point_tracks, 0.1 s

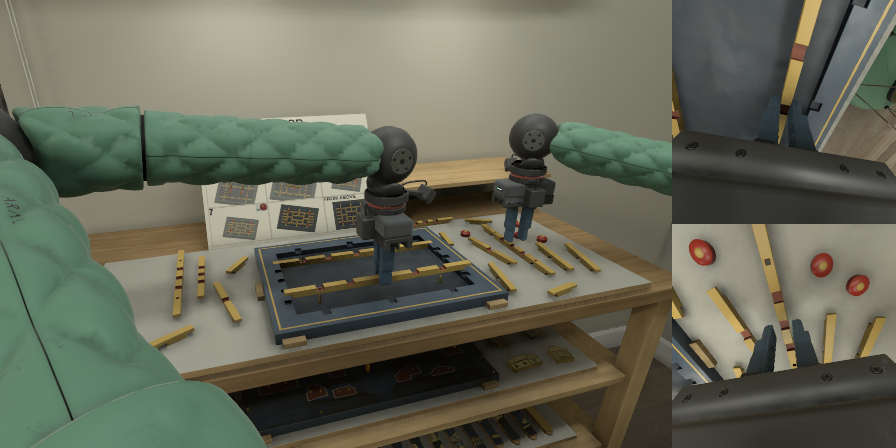R 383 23 882, 0 92 38, 98 -9 20, 22. L 80 87 712, 1 92 39, 29 37 -88, 12. Base. Camera 416, -1 -92 -39
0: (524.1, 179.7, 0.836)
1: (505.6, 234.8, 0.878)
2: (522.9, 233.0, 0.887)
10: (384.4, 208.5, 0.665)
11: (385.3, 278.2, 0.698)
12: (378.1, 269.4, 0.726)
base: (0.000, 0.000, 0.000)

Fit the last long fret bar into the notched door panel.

0: (524.1, 181.1, 0.838)
1: (505.7, 236.0, 0.879)
2: (522.9, 234.3, 0.888)
10: (384.8, 209.1, 0.666)
11: (384.3, 277.0, 0.704)
12: (379.7, 271.5, 0.721)
